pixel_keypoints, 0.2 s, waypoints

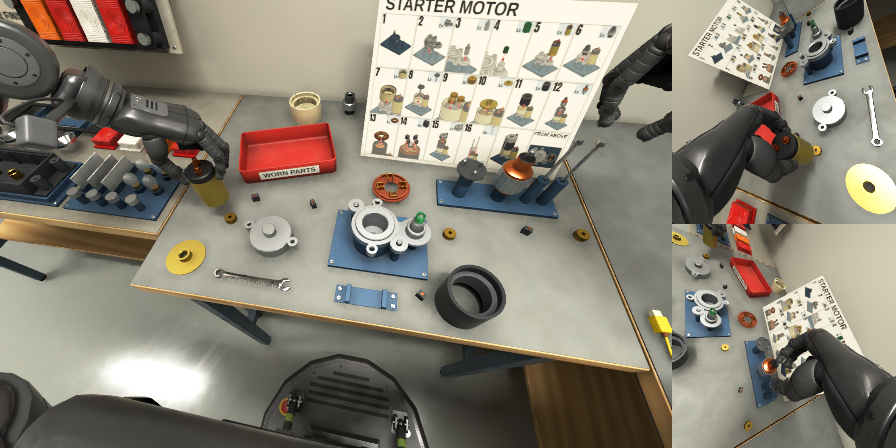R 344 -120 309, 2 54 84, -64 -64 43, 23, tips 15 27 125, 23 66 126, 6 66 126, -10 40 66, -22 39 59. L -227 -85 448, 2 55 84, -93 32 -19, 39, tips 14 -20 124, 25 -73 125, 9 -74 125, -10 -41 57, -22 -41 51. Base. Camera 1266, -3 -54 -84

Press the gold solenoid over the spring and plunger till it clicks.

R895149500816360497771331503t500499500i500501500m500501500r500500500l500500500 L366318411388433427412413438t508448474i495529491m497528488r499499499l500500500 B500500500
